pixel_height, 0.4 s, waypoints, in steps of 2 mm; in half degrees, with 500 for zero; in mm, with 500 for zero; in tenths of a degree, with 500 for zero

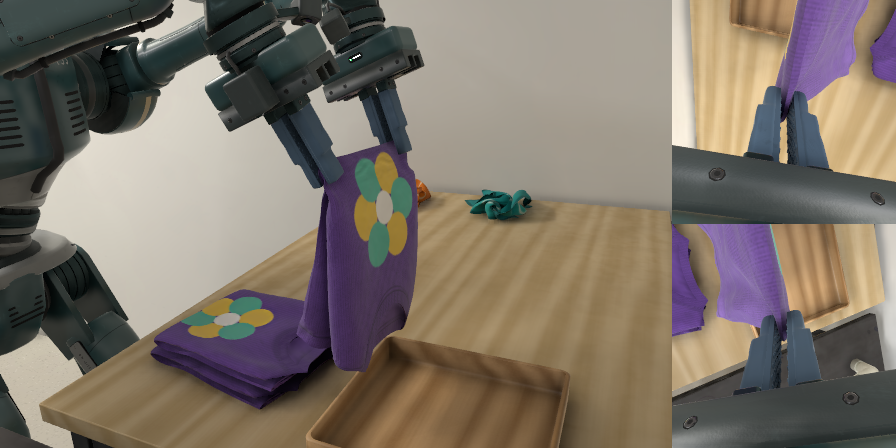R -17 123 537, 45 89 3, 79 -38 -48, 7. L 64 127 671, 29 93 -24, -80 37 48, 7. Base. Camera 1203, -1 31 95, 100 4 0

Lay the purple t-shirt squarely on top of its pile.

R235243494486504493501 L313208493493500488500 B500500500
